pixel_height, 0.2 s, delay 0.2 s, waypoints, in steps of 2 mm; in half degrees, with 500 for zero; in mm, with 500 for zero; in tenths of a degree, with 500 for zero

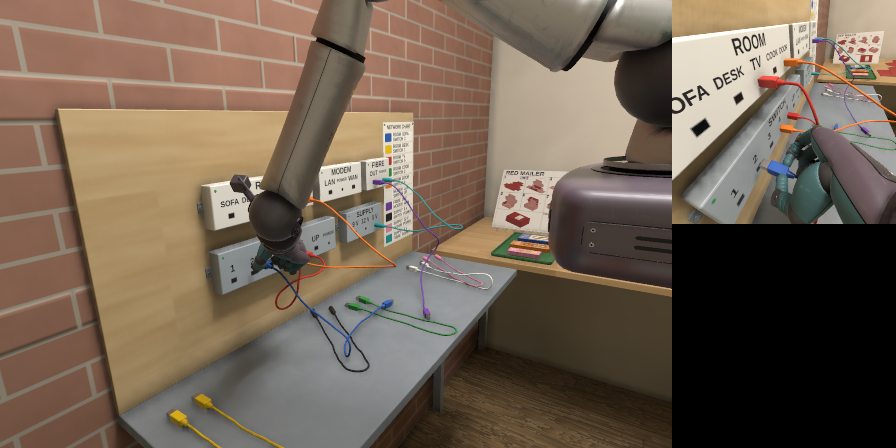R -150 264 731, -55 75 37, 56 0 83, 3, tips 19 35 107, 18 60 108, 7 45 63, -10 43 56, -22 42 51. Base. Camera 1278, -1 24 97, 100 4 0

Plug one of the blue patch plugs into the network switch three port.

R279266501500502500497t503525482i506475481m500499500r500500500l500500500 B501500500
